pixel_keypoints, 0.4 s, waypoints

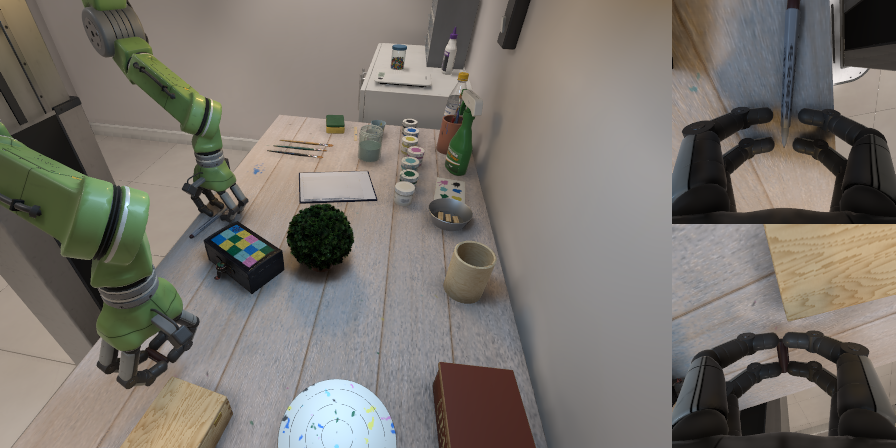R -256 198 507, -9 80 60, -51 48 -72, 3, tips 19 -12 129, 18 7 129, -18 10 131, -18 -10 130. L -280 -22 871, -2 78 63, -91 -28 31, 24, tips 18 21 130, 18 -19 130, -18 -18 130, -18 18 130. Camera 533, 2 -78 -63

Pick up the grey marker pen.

R303621500329695497317709503t500505497i500492496m500488493r500510495 L356434430363497436375503438t500498501i500500500m500500501r500501500
